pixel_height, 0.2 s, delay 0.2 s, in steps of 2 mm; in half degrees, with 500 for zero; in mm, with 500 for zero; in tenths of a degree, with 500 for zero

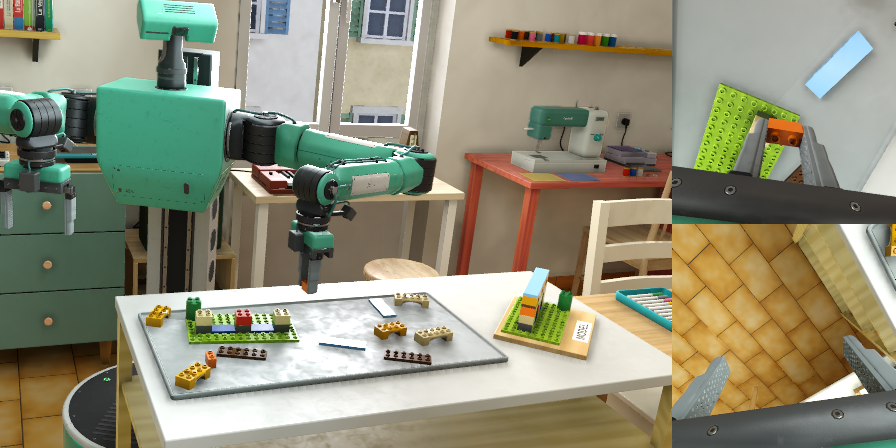R -528 514 1492, 0 100 0, 100 -1 -9, 110. L -1 611 1552, 1 100 -1, 46 -1 -89, 31. Base. Camera 1514, 3 29 96, 100 -9 0

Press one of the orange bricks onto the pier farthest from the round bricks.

R038224500 L286296434500527500469 B500500500
